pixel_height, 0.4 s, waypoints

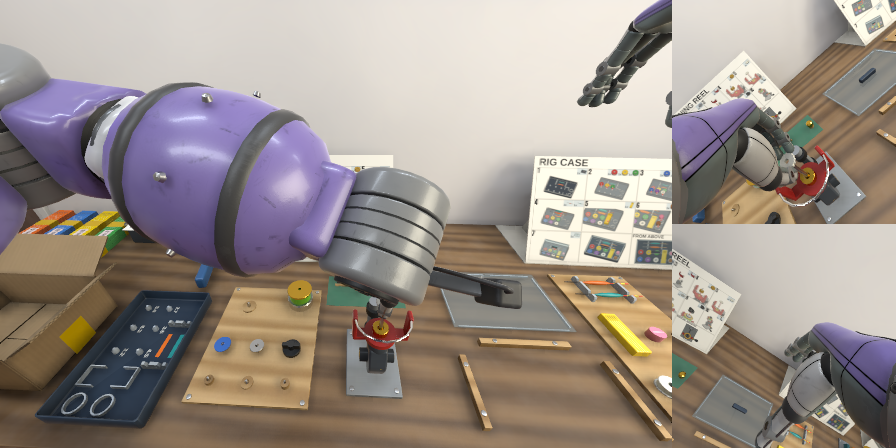R 347 56 333, 0 100 0, 5 0 100, 96, tips 15 -12 123, 21 106 124, 4 106 125, -13 107 122. L 69 292 239, 0 100 4, -22 4 -98, 18, tips 15 -31 125, 24 -64 125, 6 -64 125, -10 -42 59. Base. Head 3 34. Camera 515, 0 56 83, 100 0 0

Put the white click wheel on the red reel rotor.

R627103458 L382311195500500500486t501494499i500503499m500503499r500500500 B500500500 E500500
